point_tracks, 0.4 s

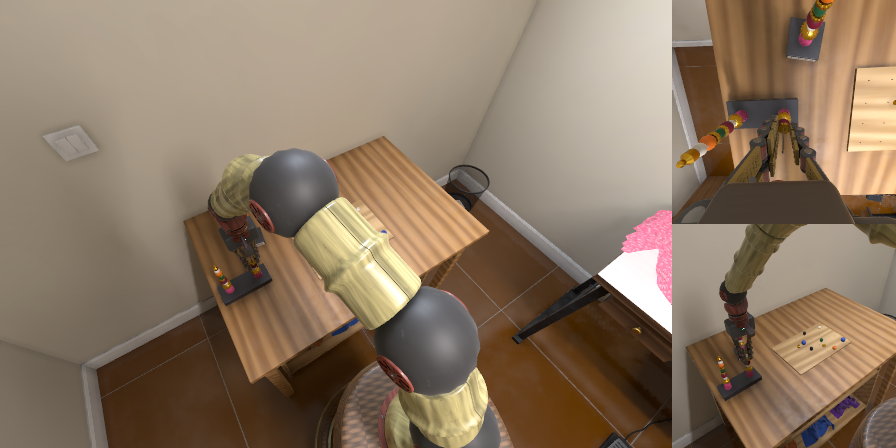R -267 113 959, -1 58 81, 84 -44 32, 17. Base. Camera 977, 0 -58 -81
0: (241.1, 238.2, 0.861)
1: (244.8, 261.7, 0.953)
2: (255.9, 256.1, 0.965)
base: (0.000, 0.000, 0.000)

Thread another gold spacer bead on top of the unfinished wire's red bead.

0: (240.9, 238.3, 0.861)
1: (242.4, 263.0, 0.950)
2: (257.8, 255.1, 0.967)
